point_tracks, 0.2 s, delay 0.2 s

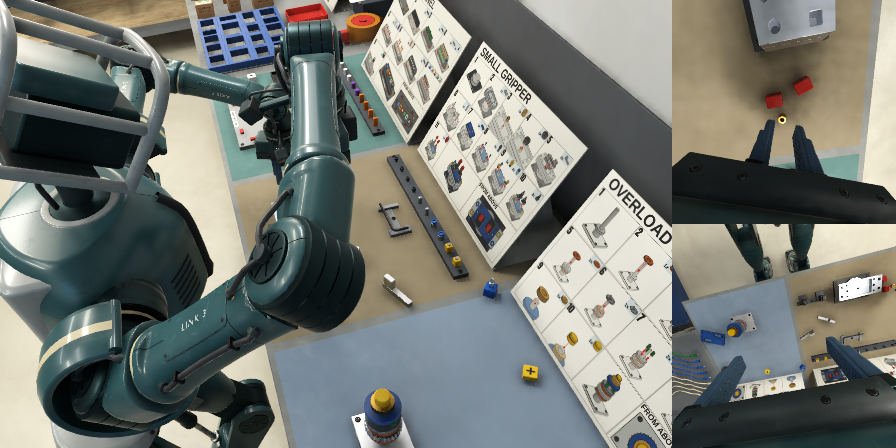R -13 -53 852, 7 72 69, -27 -65 71, 110. L -112 -104 1412, 6 71 70, -99 -4 14, 26. Base. Camera 938, -7 -72 -69
0: (317.9, 112.2, 0.769)
1: (338.4, 215.0, 0.806)
2: (314.3, 157.8, 0.898)
10: (279.8, 135.5, 1.328)
11: (276.7, 177.4, 1.415)
12: (296.2, 178.1, 1.409)
base: (0.000, 0.000, 0.000)

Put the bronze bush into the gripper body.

10: (281.3, 145.0, 1.345)
11: (278.4, 185.7, 1.432)
12: (297.7, 186.3, 1.426)
